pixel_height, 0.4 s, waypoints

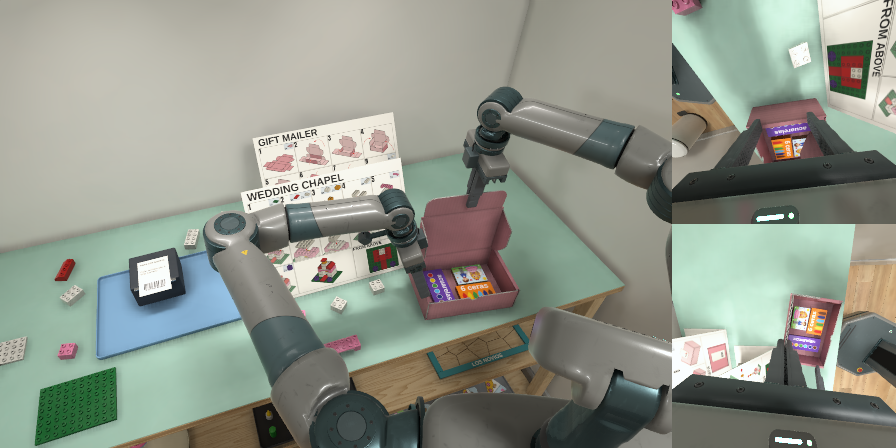R 314 734 829, -1 100 9, 17 9 -98, 2. L 196 905 733, 31 95 5, -17 0 99, 84. Base. Camera 987, -1 70 72, 100 1 0

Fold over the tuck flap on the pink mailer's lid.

R472206247553500508498 L417279073500500501501 B500500500
